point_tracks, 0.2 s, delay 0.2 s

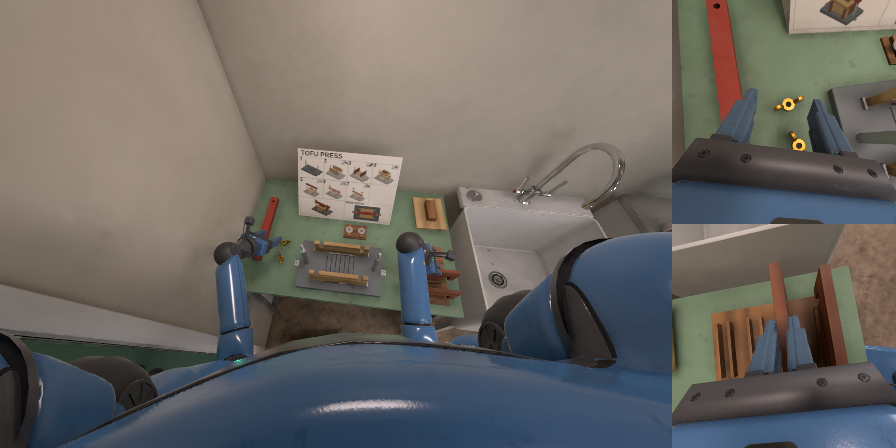R 358 165 798, 63 47 62, -11 84 -53, 13. L -252 51 873, 30 -18 94, 91 35 -23, 60. Base. Camera 870, 0 -53 -85
0: (422.3, 256.5, 0.724)
1: (434.9, 264.8, 0.807)
2: (436.1, 273.7, 0.789)
10: (249.9, 244.2, 0.760)
11: (279.0, 239.8, 0.864)
12: (261.7, 232.2, 0.882)
base: (0.000, 0.000, 0.000)

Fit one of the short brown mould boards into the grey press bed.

0: (415.2, 241.7, 0.703)
1: (427.3, 248.8, 0.791)
2: (429.3, 254.0, 0.781)
10: (249.9, 244.2, 0.760)
11: (279.0, 239.8, 0.864)
12: (261.6, 232.2, 0.882)
